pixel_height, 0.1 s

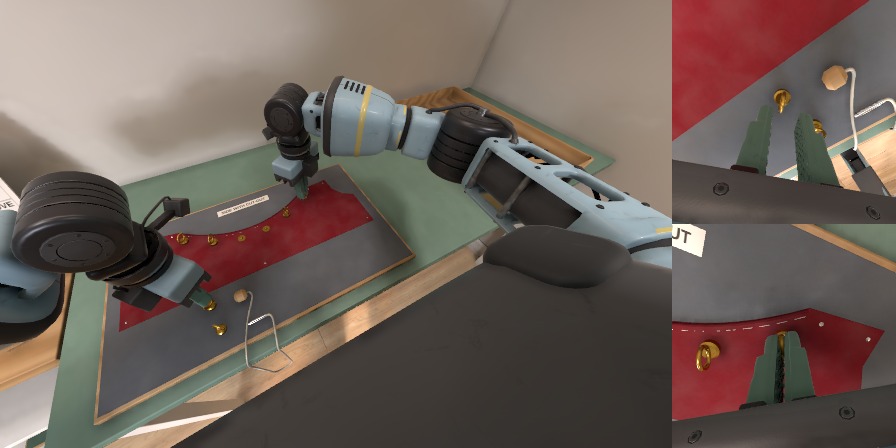R -86 411 407, 0 100 -1, 47 0 89, 4. L -234 372 127, 0 100 1, 94 0 -35, 21. Base. Camera 448, 0 80 60, 100 0 0

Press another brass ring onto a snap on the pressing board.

R303196019500500500496 L195294075500500500500 B500500500
